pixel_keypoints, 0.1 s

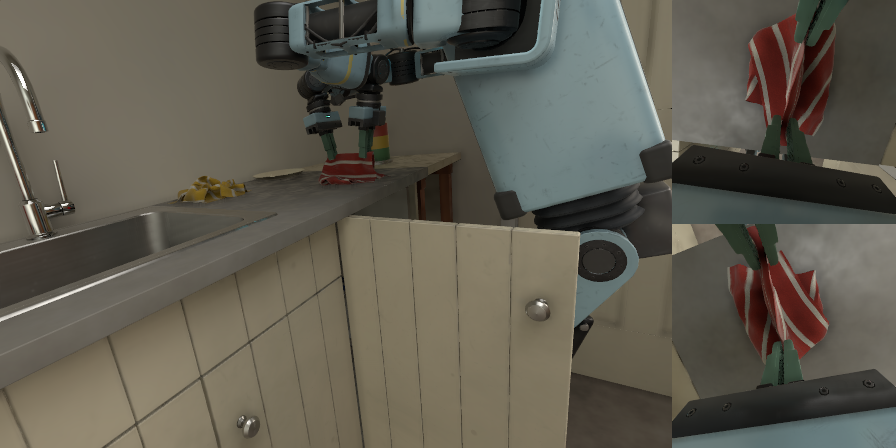R -9 -201 1024, 29 95 13, -61 29 -74, 3. L 79 -194 953, -4 92 38, 61 -28 74, 10. Base. Camera 1064, -12 -96 -26

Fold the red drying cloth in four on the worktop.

R483343507496402504492404511 L529332508528399505524401511 B500500500
